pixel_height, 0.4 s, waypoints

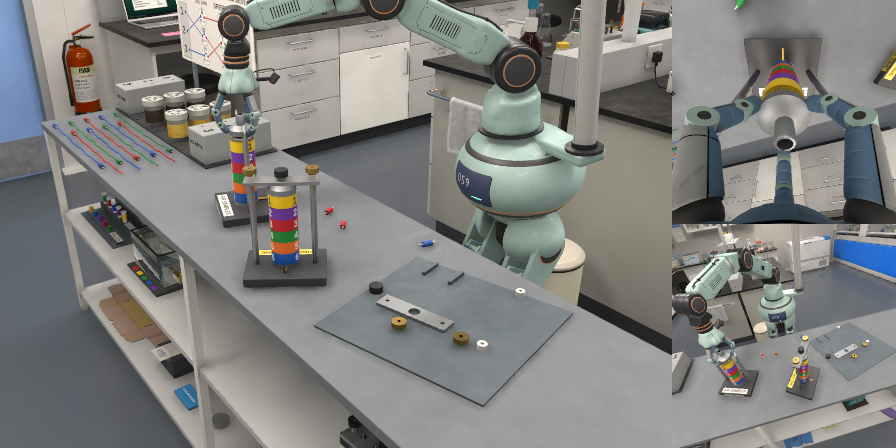R -244 552 1689, -1 100 -1, -25 -1 -97, 55, tips 0 -35 146, 31 17 146, -31 18 146. Base. Camera 783, -1 44 90, 100 2 0

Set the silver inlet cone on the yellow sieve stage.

R240131216501500500486t500510497i486493495m513493495 B500500500
